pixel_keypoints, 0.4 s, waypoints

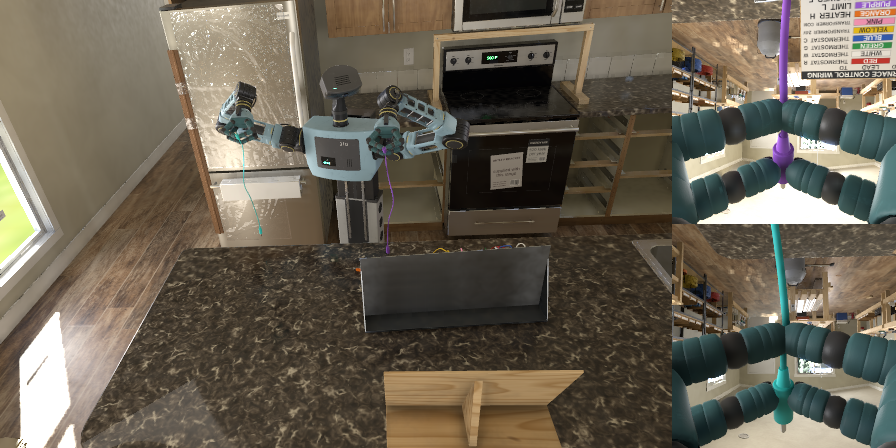R -348 -290 1730, -3 93 -37, 99 -2 -13, 0, tips 19 -4 108, 19 6 108, -19 9 107, -19 -10 107. L 157 -220 1548, -11 93 -36, 98 4 -20, 0, tips 19 4 108, 19 -6 108, -19 -9 108, -19 9 107. Base. Camera 1146, -8 -84 -54

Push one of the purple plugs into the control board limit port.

R406336500399379500407378500t500512489i500481481m500482484r500518484 L575352510571401516565399518t500487489i500519482m500518483r500483484 B500500500
